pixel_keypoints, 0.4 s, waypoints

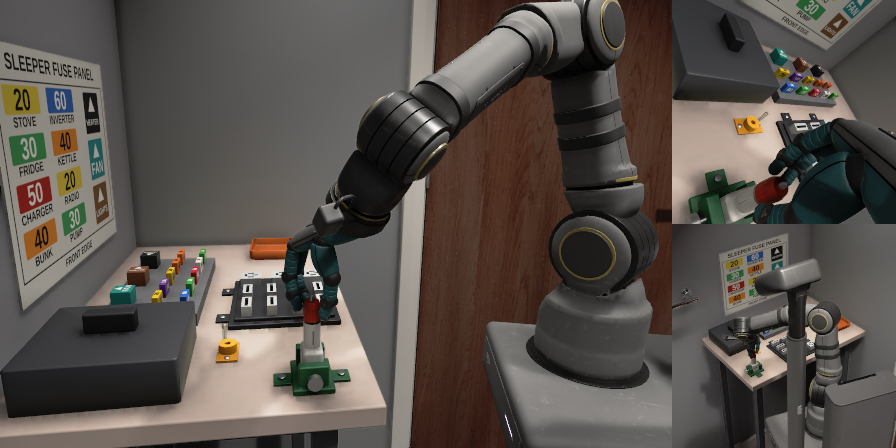R -26 90 523, -2 97 24, -66 -19 73, 25, tips 12 21 104, 20 58 105, 5 58 105. Base. Camera 1188, 2 -97 -24

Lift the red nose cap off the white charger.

R476461500472634486479607515t499500500i500500500m500500500 B500500500
